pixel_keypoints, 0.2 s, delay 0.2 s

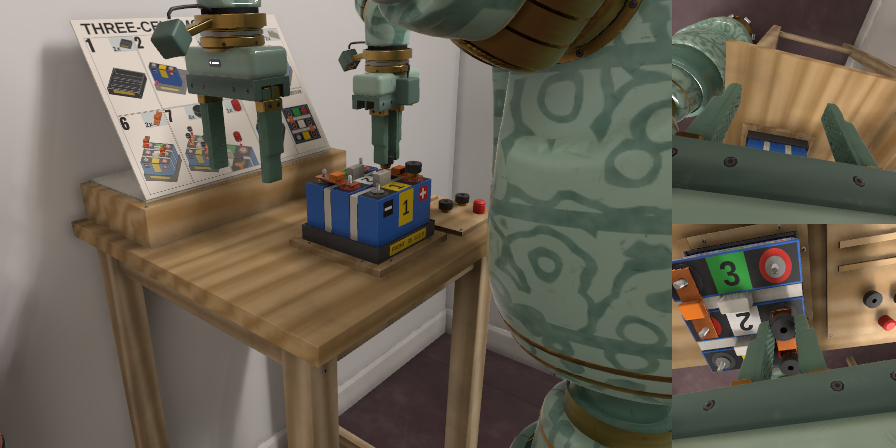R 77 -106 828, 3 93 37, 61 -31 73, 22. L -100 -65 593, 3 93 36, -74 -22 63, 80. Base. Camera 336, -2 -93 -36

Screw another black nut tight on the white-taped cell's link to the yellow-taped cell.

R549274501543396517555394484 L397235500 B500500500
